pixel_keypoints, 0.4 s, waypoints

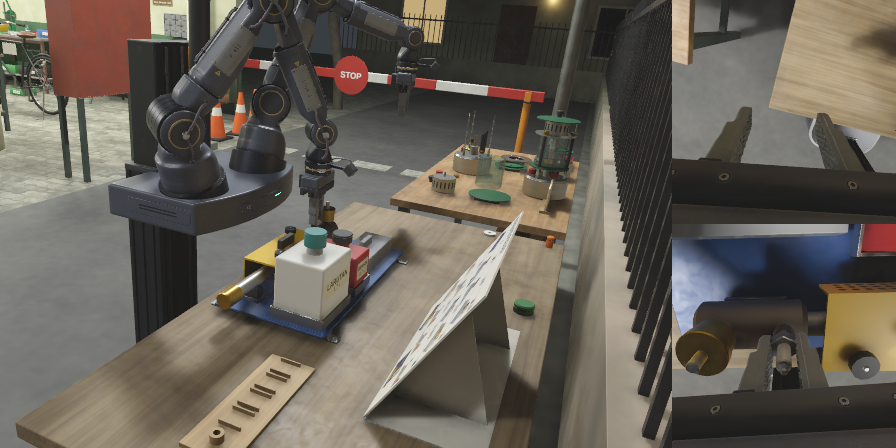R -52 -15 1398, -7 93 35, -36 30 -88, 20. L 214 -362 1758, -7 94 35, -25 32 -91, 58. Base. Camera 592, 7 -94 -35

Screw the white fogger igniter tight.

R482422500485491490473491509 L569273500563333500567328500 B500500500
